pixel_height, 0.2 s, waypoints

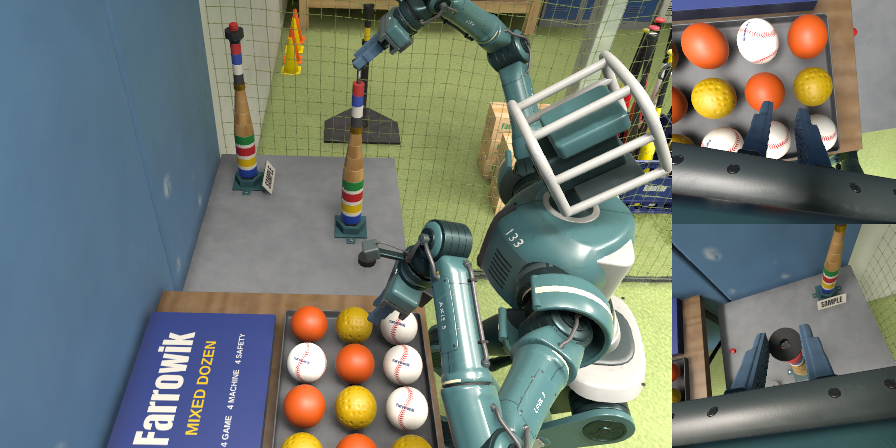R 66 530 1159, -70 71 6, 8 0 100, 33. L 91 736 616, -39 91 14, 34 0 94, 24. Base. Camera 1030, 2 66 75, 100 -2 0

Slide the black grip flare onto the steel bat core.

R359059496500500500487 B500500500
